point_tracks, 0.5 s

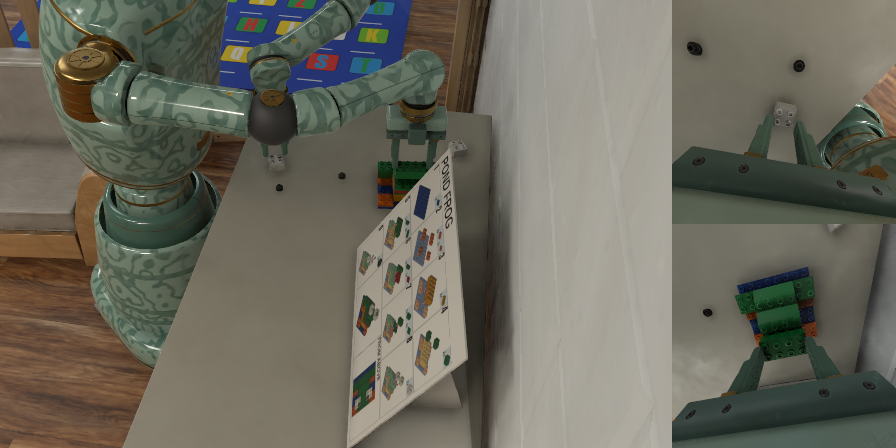R 151 -124 1449, 0 70 71, 100 2 -2, 57. L -131 -160 1562, 0 71 71, -98 14 -14, 29. Base. Camera 1790, 0 -70 -71
0: (416.3, 111.3, 1.364)
1: (391.9, 159.9, 1.450)
2: (430.6, 160.8, 1.449)
10: (270.5, 101.9, 1.477)
11: (262.4, 149.5, 1.559)
12: (285.4, 146.6, 1.566)
base: (0.000, 0.000, 0.000)

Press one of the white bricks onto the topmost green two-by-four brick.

0: (414.8, 114.6, 1.371)
1: (393.6, 162.7, 1.458)
2: (427.0, 163.2, 1.456)
10: (271.8, 108.8, 1.486)
11: (263.7, 155.6, 1.568)
12: (286.5, 152.7, 1.575)
